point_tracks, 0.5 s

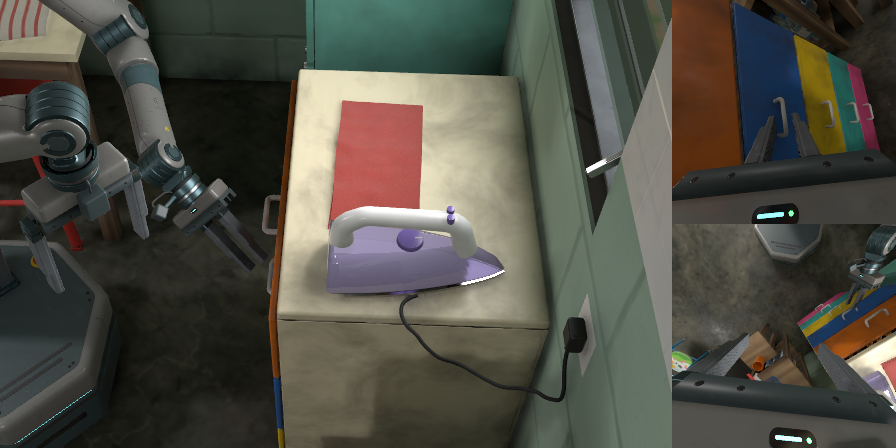R -327 42 1283, -1 63 78, 73 -52 44, 128. L -160 71 1815, 67 72 17, -65 46 60, 31. Camera 2200, 1 -63 -78
0: (80.5, 196.7, 1.190)
1: (51.3, 283.0, 1.251)
2: (142.0, 225.5, 1.316)
10: (210.3, 215.0, 1.794)
11: (245.3, 265.1, 1.830)
12: (260.9, 253.7, 1.800)

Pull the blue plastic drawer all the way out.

0: (80.6, 197.1, 1.190)
1: (51.5, 283.3, 1.251)
2: (142.1, 225.7, 1.316)
10: (225.6, 230.0, 1.803)
11: (260.5, 279.2, 1.838)
12: (275.4, 268.8, 1.809)
